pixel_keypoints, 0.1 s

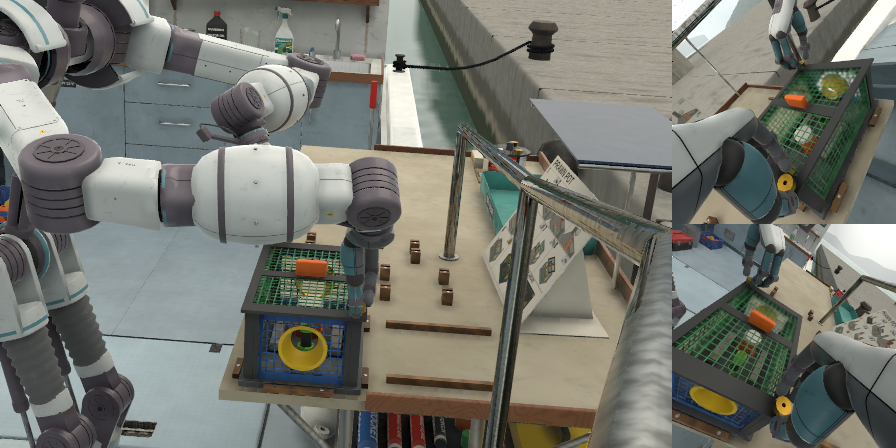R 36 126 1470, -5 94 33, 14 -32 94, 28, tips 21 34 153, 30 82 155, 5 82 154. L -128 11 1761, -7 94 33, -82 -24 52, 27, tips 21 -34 153, 30 -82 155, 5 -82 155. Base. Camera 1659, 6 -94 -33

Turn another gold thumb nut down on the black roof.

R527512501525620504517607497t501505500i499495500m500495500 L437422499426507496444512505t500495500i500505500m500505500 B500500500
